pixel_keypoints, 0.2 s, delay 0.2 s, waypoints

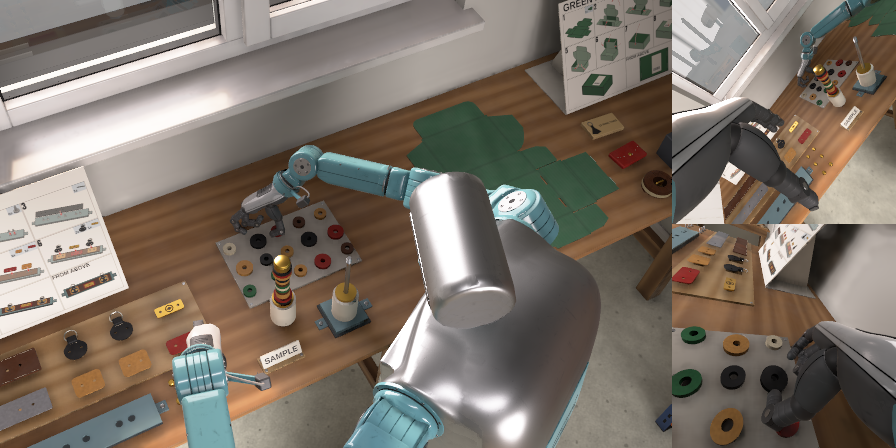R -181 28 1865, -6 84 54, -100 -8 1, 33, tips 15 14 109, 15 80 109, 7 44 74. L -201 236 1306, -5 59 81, 22 79 -57, 96, tips 15 12 123, 21 -106 124, 4 -106 125. Base. Camera 1558, 4 -59 -81

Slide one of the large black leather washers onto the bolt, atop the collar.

R422457504431525504413522504t500505499i500495499m500500500 L370662500 B500500500
